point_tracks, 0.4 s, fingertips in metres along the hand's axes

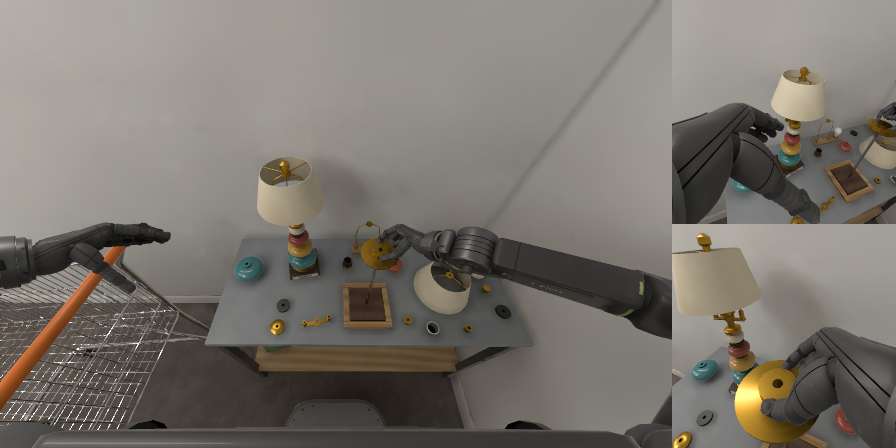R 114 62 556, -69 52 50, -9 -75 65, 23, tips 13 15 104, 12 62 105, 5 38 53, -9 36 47, -18 35 43. L -312 58 371, 72 48 51, -4 75 -65, 81, tips 13 10 103, 18 -89 104, 3 -90 105, -11 -90 102, -24 -88 86. Base. Head 0 48. Camera 807, 0 -67 -74
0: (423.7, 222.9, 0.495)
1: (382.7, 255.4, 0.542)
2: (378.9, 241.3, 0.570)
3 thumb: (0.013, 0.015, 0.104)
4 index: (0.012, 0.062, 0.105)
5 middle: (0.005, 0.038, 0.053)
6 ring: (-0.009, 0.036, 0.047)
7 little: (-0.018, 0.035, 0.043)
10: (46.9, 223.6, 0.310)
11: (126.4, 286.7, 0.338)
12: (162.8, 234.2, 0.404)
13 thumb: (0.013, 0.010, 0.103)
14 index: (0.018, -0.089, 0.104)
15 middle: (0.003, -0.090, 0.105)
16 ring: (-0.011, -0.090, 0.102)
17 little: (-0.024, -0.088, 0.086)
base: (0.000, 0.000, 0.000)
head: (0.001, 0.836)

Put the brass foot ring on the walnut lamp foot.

0: (421.4, 225.9, 0.505)
1: (380.6, 255.1, 0.556)
2: (378.2, 246.0, 0.574)
3 thumb: (0.016, 0.043, 0.096)
4 index: (0.016, 0.035, 0.096)
6 ring: (-0.009, 0.036, 0.046)
10: (47.0, 223.5, 0.310)
11: (126.5, 286.6, 0.338)
12: (162.8, 234.1, 0.404)
